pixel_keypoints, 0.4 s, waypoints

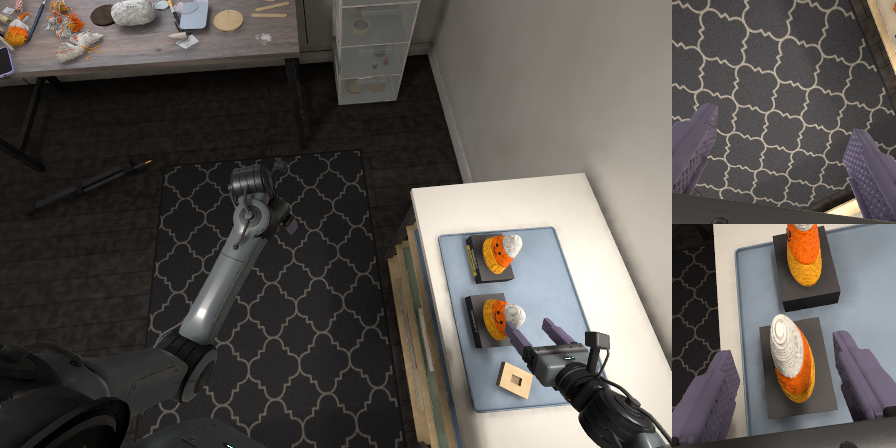R 406 219 671, -5 -37 93, 100 -8 3, 71. L -155 -16 844, 7 31 95, 82 52 -23, 94. Base. Camera 900, 0 -36 -93

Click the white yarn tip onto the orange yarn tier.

R758768405685689421731682422 L428464501 B500500500
